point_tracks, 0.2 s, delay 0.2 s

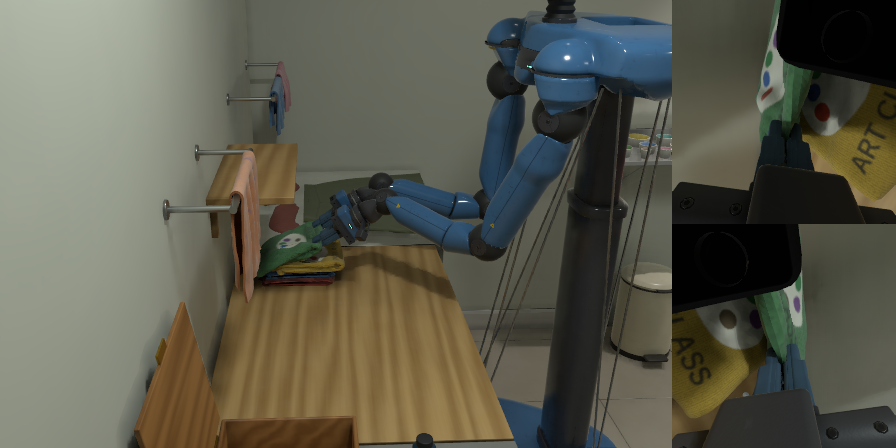R -54 6 2037, -84 53 13, -54 -77 -33, 7. L -50 50 1928, -84 50 23, 55 77 33, 6. Base. Camera 901, -1 -92 -38
0: (350.8, 203.3, 2.020)
1: (319.3, 228.4, 2.041)
2: (314.3, 221.4, 2.032)
10: (353.3, 219.4, 1.900)
11: (320.0, 244.2, 1.932)
12: (314.7, 237.1, 1.923)
base: (0.000, 0.000, 0.000)

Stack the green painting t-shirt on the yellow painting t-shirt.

0: (353.6, 204.6, 2.022)
1: (323.0, 230.6, 2.043)
2: (318.2, 224.4, 2.036)
10: (356.1, 220.8, 1.901)
11: (323.6, 246.4, 1.935)
12: (318.5, 240.0, 1.927)
